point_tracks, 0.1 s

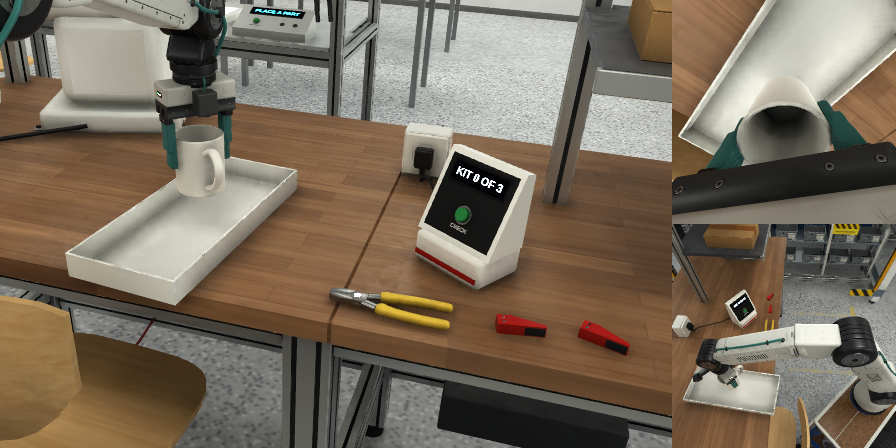R -217 -109 1071, -4 88 47, 83 -23 51, 78. Camera 551, 5 -88 -47
0: (193.7, 79.4, 1.014)
1: (168.6, 159.6, 1.046)
2: (226.0, 148.4, 1.096)

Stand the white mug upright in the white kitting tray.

0: (181.4, 85.0, 1.024)
1: (159.6, 163.7, 1.058)
2: (210.6, 153.3, 1.104)
